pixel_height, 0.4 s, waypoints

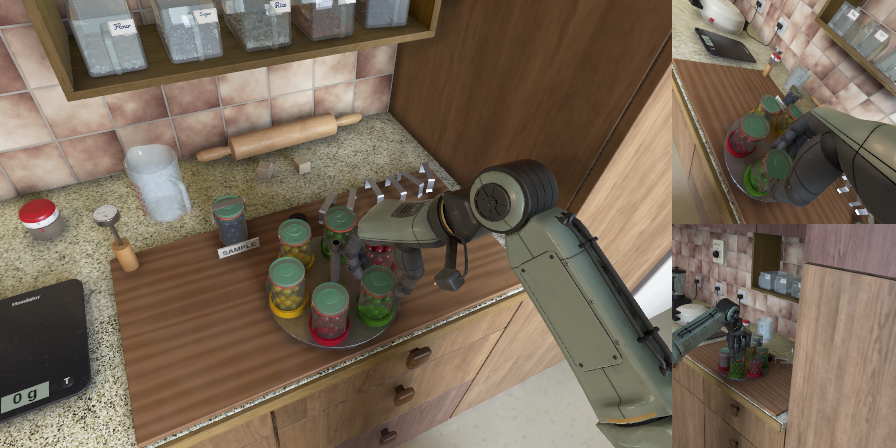R 88 538 401, -1 100 1, -80 -1 60, 47, tips 19 22 148, 31 88 150, 8 88 150, -14 52 68. Base. Camera 654, 3 73 69, 100 -4 0

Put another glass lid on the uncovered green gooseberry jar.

R379275117500500500502t500499500i500501500m500501500r500500500 B500500500
